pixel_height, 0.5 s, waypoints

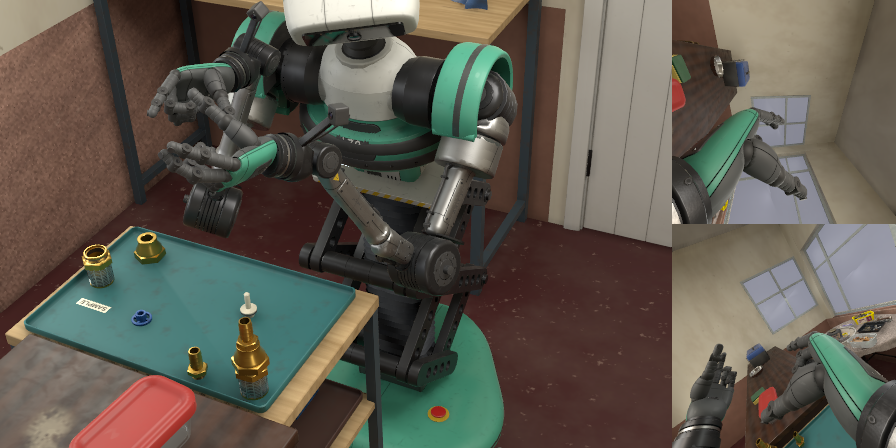R -247 673 1262, 8 22 -97, -94 -30 -14, 72, tips 15 -12 123, 15 105 124, 6 43 75, -10 40 66, -21 39 60. L -227 596 1099, -77 -64 2, 15 -15 98, 96, tips 15 12 123, 23 -106 124, 6 -106 125, -10 -40 66, -22 -39 60. Base. Camera 1019, -3 57 82, 100 6 0

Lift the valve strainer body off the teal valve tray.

R192116345500500500501t500500500i500500501m500501500r500500501l499499501 L171107436495502501500t500500500i500500500m500500500r500500500l500500500 B500500500
